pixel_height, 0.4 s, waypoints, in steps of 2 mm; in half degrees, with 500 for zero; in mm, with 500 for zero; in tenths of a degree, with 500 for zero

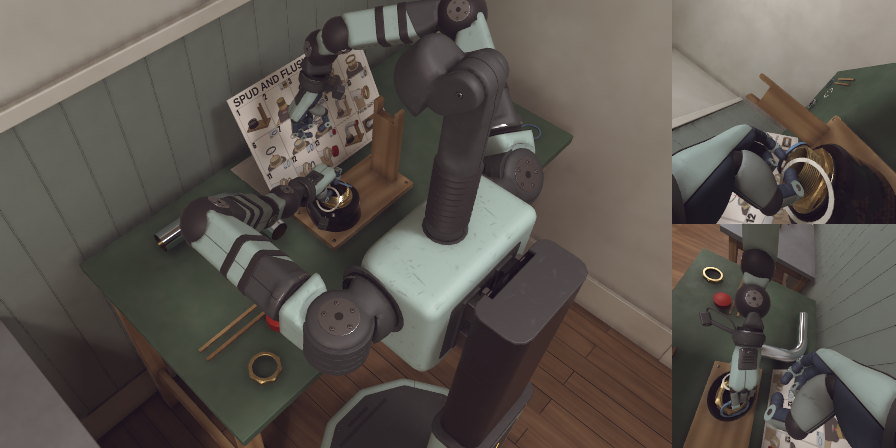R -43 960 1004, 40 91 -3, -90 39 -19, 7, tips 14 26 90, 15 53 92, 5 37 62, -8 33 55. L -9 1121 988, 26 88 39, -49 47 -73, 7, tips 15 -26 90, 15 -54 92, 6 -37 62, -8 -34 55. Base. Camera 2013, 0 79 62, 100 0 0

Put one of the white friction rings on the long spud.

R316133527500500500499t500500500i500500500m500500500r500500500 L332187446500500500502t500502501i500500500m500500500r500500500 B500500500
